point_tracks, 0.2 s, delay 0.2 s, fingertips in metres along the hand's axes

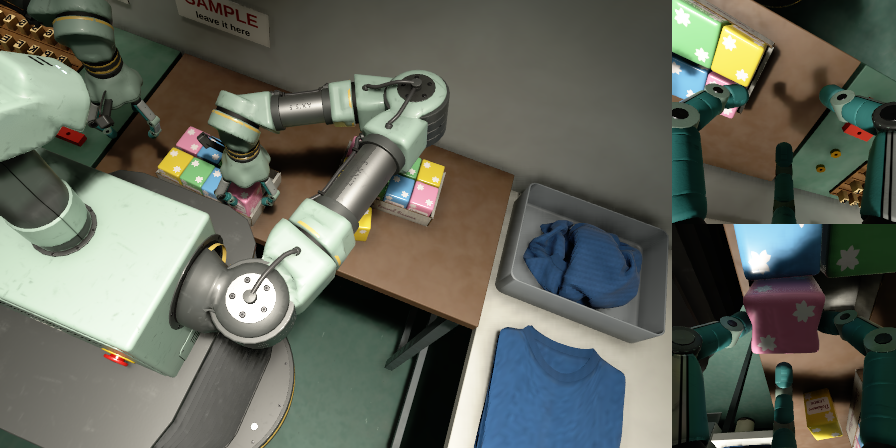R -178 -66 924, -9 44 89, 84 -44 30, 59, tips 0 -38 147, 33 20 147, -31 18 146. L -401 -200 884, -9 44 89, -82 47 -31, 69, tips 0 43 147, 37 -21 147, -37 -21 147. Base. Camera 907, 9 -44 -90
0: (243.8, 158.4, 0.817)
1: (231.9, 199.4, 0.912)
2: (266.1, 183.3, 0.936)
3 thumb: (0.000, -0.038, 0.147)
4 index: (0.033, 0.020, 0.147)
5 middle: (-0.031, 0.018, 0.146)
10: (110.4, 78.1, 0.776)
11: (110.1, 131.4, 0.870)
12: (153.6, 113.3, 0.898)
13 thumb: (0.000, 0.043, 0.147)
14 index: (0.037, -0.021, 0.147)
15 middle: (-0.037, -0.021, 0.147)
base: (0.000, 0.000, 0.000)

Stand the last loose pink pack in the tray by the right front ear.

0: (245.0, 166.1, 0.838)
1: (233.6, 205.1, 0.934)
2: (266.2, 189.7, 0.957)
3 thumb: (0.000, -0.036, 0.147)
4 index: (0.031, 0.018, 0.147)
10: (110.3, 78.1, 0.776)
11: (110.1, 131.5, 0.870)
12: (153.7, 113.3, 0.898)
